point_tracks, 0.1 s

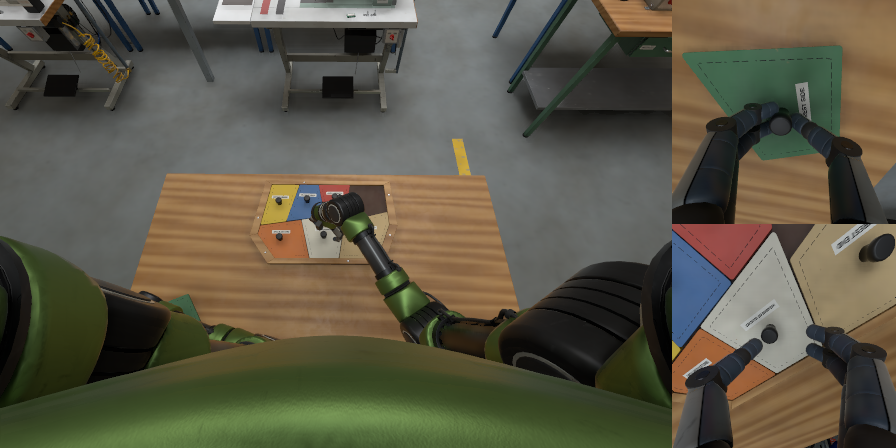R -25 24 912, 5 42 91, 86 44 -25, 48, tips 0 -33 146, 12 32 146, -12 32 147. L -515 303 845, 5 40 91, -100 8 2, 12, tips 0 14 146, 12 -14 147, -12 -15 147. Base. Head 0 66. Camera 1781, 0 -41 -91
0: (324.5, 214.2, 0.804)
1: (319.0, 225.7, 0.921)
2: (336.2, 234.7, 0.904)
3: (0.000, -0.033, 0.146)
4: (0.012, 0.032, 0.146)
5: (-0.012, 0.032, 0.147)
10: (143.8, 316.4, 0.735)
11: (165.6, 320.0, 0.845)
12: (175.7, 319.3, 0.844)
13: (0.000, 0.014, 0.146)
14: (0.012, -0.014, 0.147)
15: (-0.012, -0.015, 0.147)
base: (0.000, 0.000, 0.000)
head: (0.001, 1.151)

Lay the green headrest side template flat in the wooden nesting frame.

0: (351.0, 217.0, 0.772)
1: (340.3, 228.7, 0.888)
2: (359.0, 237.7, 0.874)
4: (0.012, 0.033, 0.146)
5: (-0.012, 0.033, 0.146)
10: (143.8, 316.6, 0.734)
11: (167.5, 320.0, 0.844)
12: (173.8, 319.5, 0.844)
13: (0.000, 0.014, 0.145)
14: (0.012, -0.015, 0.146)
15: (-0.012, -0.009, 0.147)
head: (0.004, 1.152)
